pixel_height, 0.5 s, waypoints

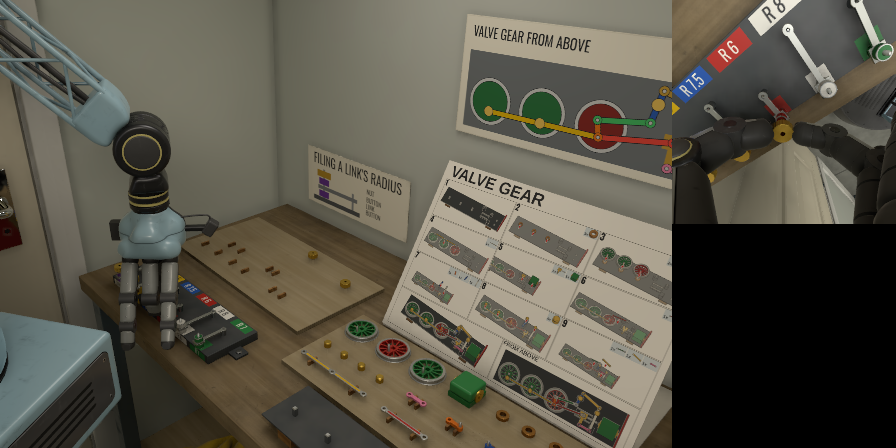R -284 564 854, 0 100 -1, 5 -1 -100, 15, tips 0 -21 158, 30 111 168, 0 17 160, -30 106 171. Base. Camera 612, 1 44 90, 100 -1 0

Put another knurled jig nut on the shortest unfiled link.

R162304042500500500485t500502499i500502499m500497499r500500500 B500500500
